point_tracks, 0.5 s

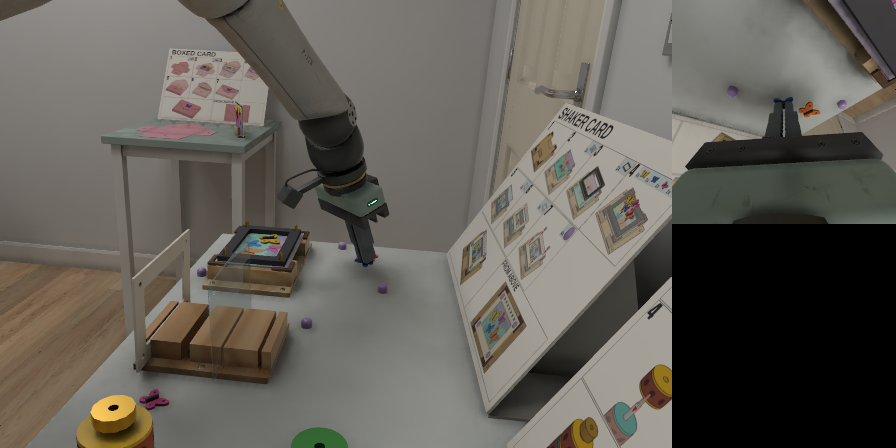R 45 43 848, 25 83 50, -56 -29 77, 3. Base. Camera 342, 5 -95 -32
0: (345.1, 183.4, 0.788)
1: (369.0, 253.7, 0.839)
2: (359.8, 248.7, 0.857)
base: (0.000, 0.000, 0.000)

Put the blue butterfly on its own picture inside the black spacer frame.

0: (320.5, 158.6, 0.771)
1: (344.5, 228.7, 0.831)
2: (333.8, 226.3, 0.843)
